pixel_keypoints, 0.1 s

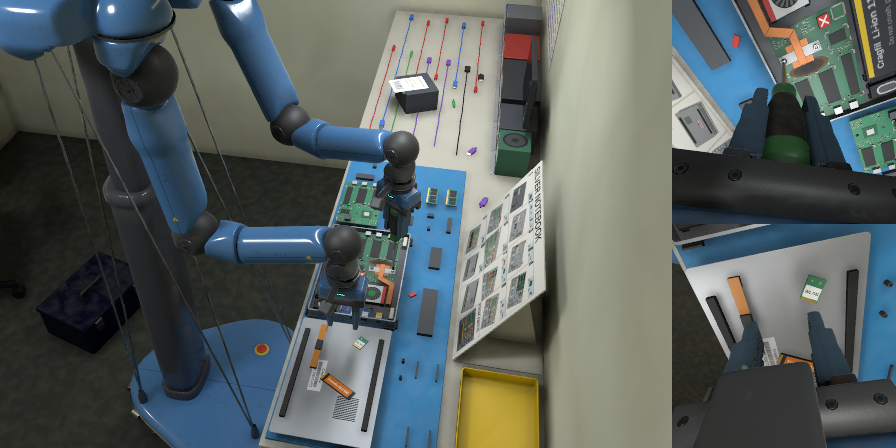R 16 205 1485, 1 74 67, 98 13 -16, 44. L 139 7 1610, 1 74 67, -69 -48 54, 30. Base. Camera 1259, -1 -74 -67

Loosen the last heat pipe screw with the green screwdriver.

R506584500 L561443499557495500562512499 B500500500
